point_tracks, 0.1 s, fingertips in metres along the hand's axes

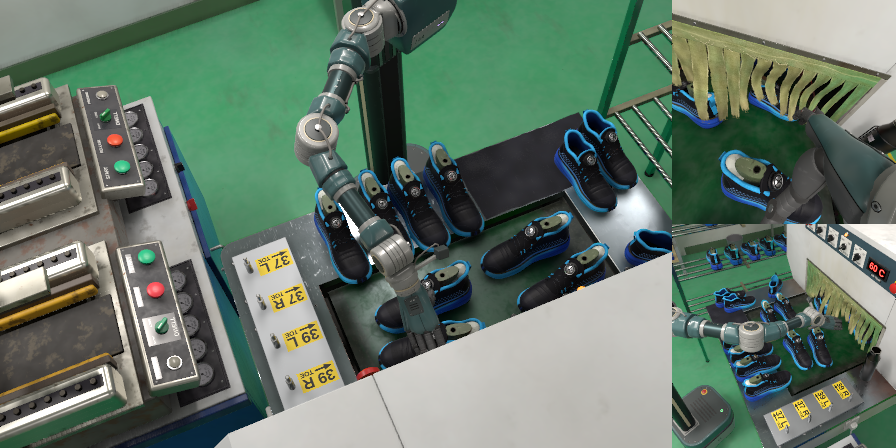R 235 233 1630, 46 43 77, 13 83 -54, 96, tips 15 -36 106, 21 130 107, 4 130 108, -13 131 104, -31 124 84. Base. Camera 1711, -11 -51 -85
0: (419.7, 308.4, 1.537)
1: (434.5, 303.4, 1.661)
2: (445.0, 350.4, 1.598)
3 thumb: (0.015, -0.036, 0.106)
4 index: (0.021, 0.130, 0.107)
5 middle: (0.004, 0.130, 0.108)
6 ring: (-0.013, 0.131, 0.104)
7 little: (-0.031, 0.124, 0.084)
base: (0.000, 0.000, 0.000)

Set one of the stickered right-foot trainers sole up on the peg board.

0: (418.5, 308.7, 1.545)
1: (433.5, 304.0, 1.669)
2: (443.9, 350.6, 1.606)
3 thumb: (0.015, -0.030, 0.112)
4 index: (0.021, 0.123, 0.112)
5 middle: (0.004, 0.124, 0.113)
6 ring: (-0.013, 0.125, 0.110)
7 little: (-0.029, 0.119, 0.091)
